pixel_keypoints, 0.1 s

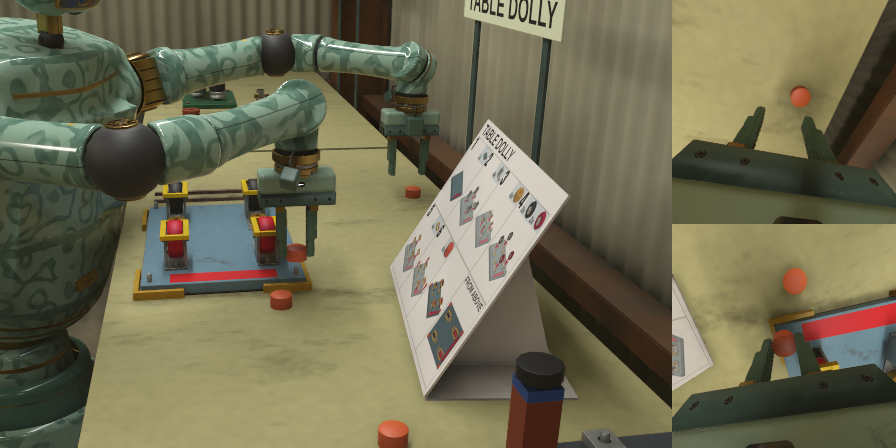R -60 36 1209, -1 94 33, -99 4 -17, 30. L 145 -113 1635, -3 95 33, 98 -3 18, 52. Base. Camera 495, 2 -94 -33

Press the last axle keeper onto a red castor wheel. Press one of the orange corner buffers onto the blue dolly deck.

R460420500466534498453534502 L578335514592421513558422514 B500500500
